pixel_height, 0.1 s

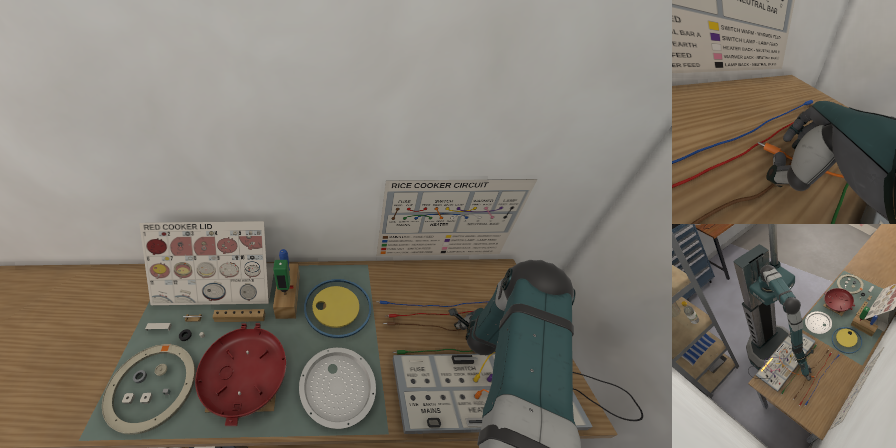R 429 938 570, -22 87 44, 85 -5 52, 12, tips 17 28 106, 17 66 108, 6 43 74. Base. Camera 959, 0 66 75, 100 0 0

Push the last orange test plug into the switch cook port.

R459318004502499500500t499499500i500500500m500500500 B500500500
